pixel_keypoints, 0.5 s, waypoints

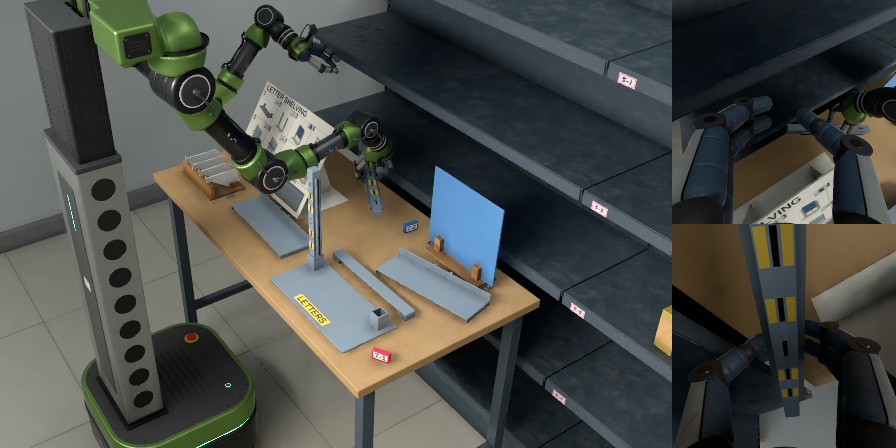R 106 -150 2539, -18 59 79, -98 -2 -21, 34, tips 0 -25 144, 12 26 146, -12 26 146. L -8 -480 2478, 85 37 39, 3 70 -72, 26, tips 0 22 146, 12 -21 146, -12 -21 147. Base. Camera 1421, 0 -82 -57

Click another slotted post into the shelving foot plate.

R531389468529415474519405479t500526489i500476492m500476492 L462236500497270499496255501t500500501i500500500m500500500 B500500500
